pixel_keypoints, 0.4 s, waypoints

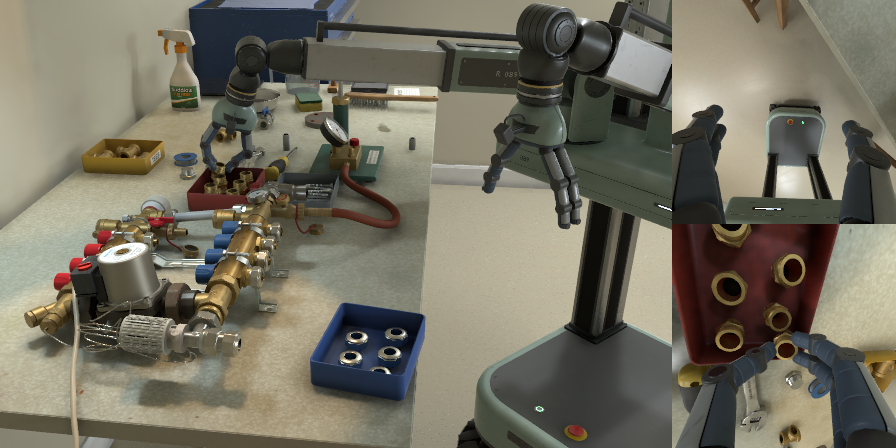R -240 -127 1536, -31 82 48, -95 -24 -20, 15, tips 0 -16 145, 12 16 146, -12 16 146. L 280 -36 1069, 1 90 43, -60 -34 73, 126, tips 0 75 145, 12 -74 147, -12 -74 147. Camera 1361, -1 -90 -43

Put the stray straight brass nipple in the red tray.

R399339503391417502381413503t500509497i500492497m500493497 L698344500
